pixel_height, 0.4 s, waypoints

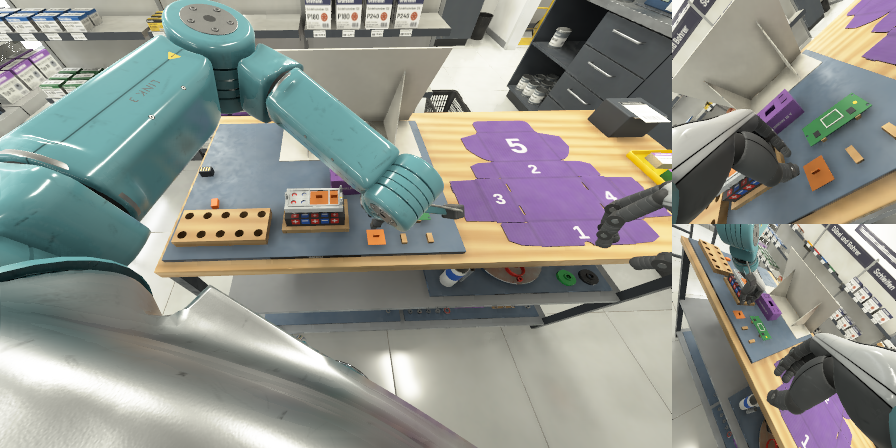R 375 269 148, 0 100 0, -45 0 89, 22, tips 15 28 124, 23 65 125, 6 65 125. L 76 399 293, 0 100 1, 15 1 -99, 5, tips 15 -32 125, 16 -61 125, 7 -43 74. Base. Camera 479, 0 82 57, 100 0 0

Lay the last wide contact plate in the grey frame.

R626248210500500500499t500500500i500500500m500499500 L376230042498501500499t500500500i500500500m500500500
